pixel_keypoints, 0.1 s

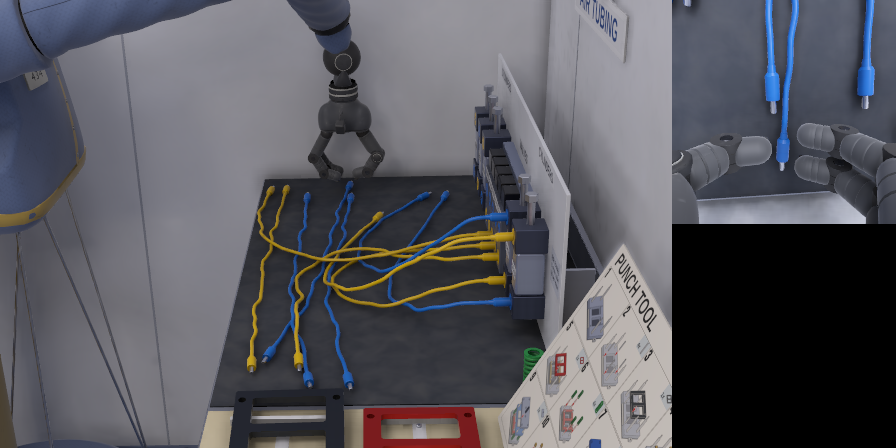R 24 -100 2185, 5 90 43, -98 -4 18, 20, tips 0 -22 158, 15 20 160, -15 21 160. Base. Camera 821, -3 -92 -40

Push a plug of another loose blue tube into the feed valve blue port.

R508355501518434501502434501t500500500i500500500m500500500 B500500500
